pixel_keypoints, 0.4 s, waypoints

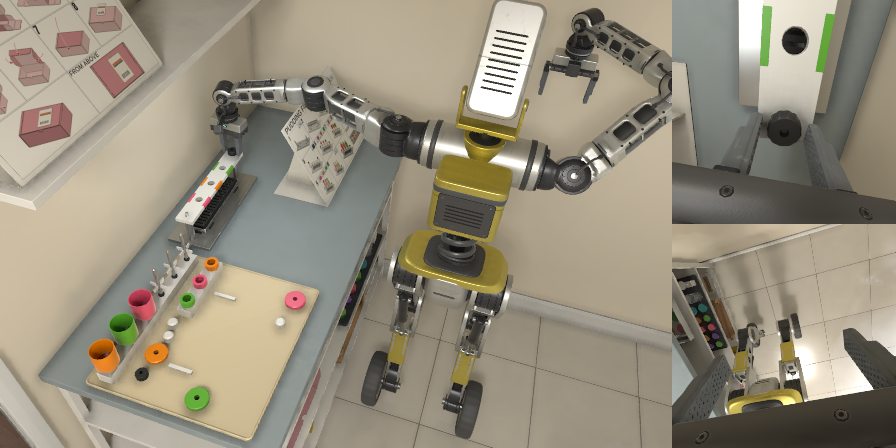R 638 -365 1588, -2 72 70, 94 25 -23, 110. L -339 -244 1847, -2 72 70, -91 -30 29, 42. Base. Camera 1250, 2 -72 -70

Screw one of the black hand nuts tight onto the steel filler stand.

R738246500 L392341500393389494399386506 B500500500
